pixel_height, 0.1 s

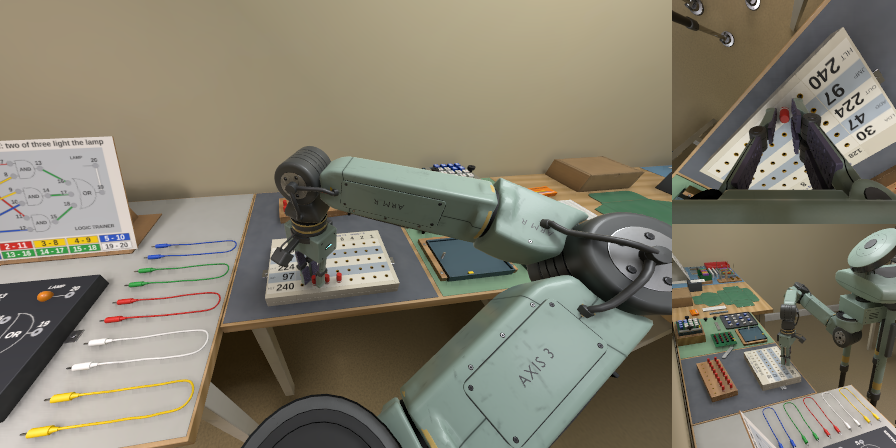R -47 404 305, 0 100 0, -79 0 61, 18. Base. Head -8 40. Camera 461, 0 64 77, 100 0 0

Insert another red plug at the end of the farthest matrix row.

R313269077500500500500
